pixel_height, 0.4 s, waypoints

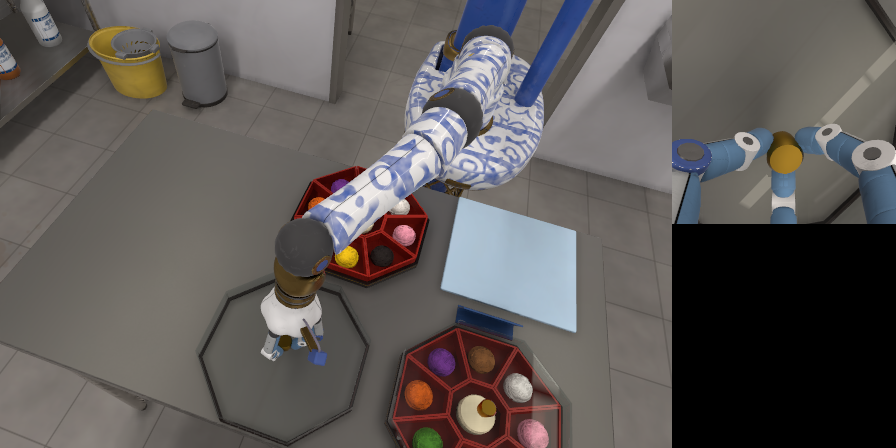R -37 702 231, -12 98 -16, -99 -10 8, 19, tips 0 -17 146, 15 9 146, -15 8 146. Base. Camera 757, 6 83 56, 100 -7 0

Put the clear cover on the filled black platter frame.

R283334085500500500485t500522488i472484481m526486482 B500500500
